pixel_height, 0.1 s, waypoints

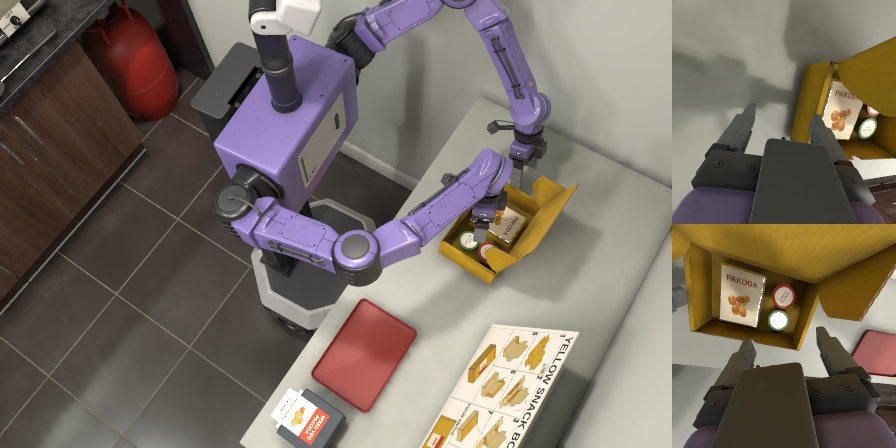R 240 1358 592, 4 99 -10, -20 -9 -98, 88. L 378 1454 764, 7 94 -32, -59 -22 -78, 78. Base. Camera 1531, -7 91 40, 100 8 0

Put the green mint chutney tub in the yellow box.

R485217193496486500506 L523173074500500499500 B500500500
